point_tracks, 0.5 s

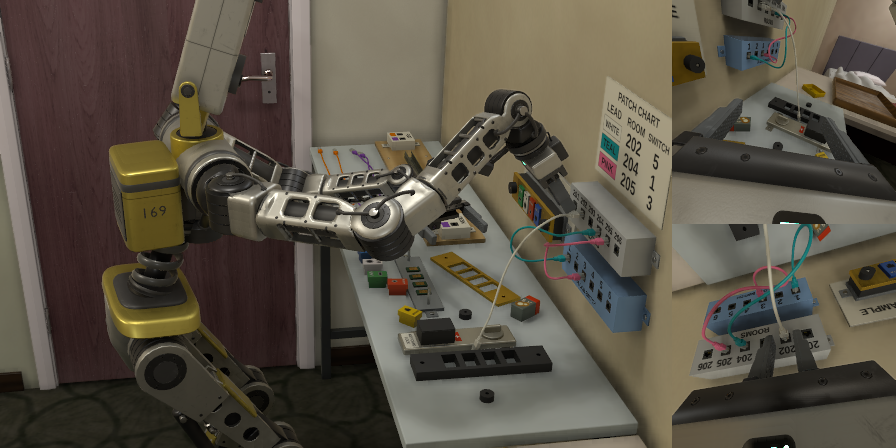R 399 -40 1589, 55 72 42, -13 -42 90, 26. L 242 15 1814, 44 51 -74, -89 19 -40, 110. Base. Camera 939, 0 -91 -42
0: (531.6, 148.1, 1.538)
1: (567.9, 205.3, 1.568)
2: (558.6, 195.0, 1.609)
10: (425.2, 201.0, 1.902)
11: (428.4, 237.2, 1.787)
12: (483.2, 224.4, 1.840)
base: (0.000, 0.000, 0.000)

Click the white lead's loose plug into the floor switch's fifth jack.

0: (467.1, 149.2, 1.521)
1: (504.5, 207.8, 1.551)
2: (495.9, 196.6, 1.594)
10: (425.2, 201.0, 1.902)
11: (428.4, 237.2, 1.787)
12: (483.2, 224.5, 1.840)
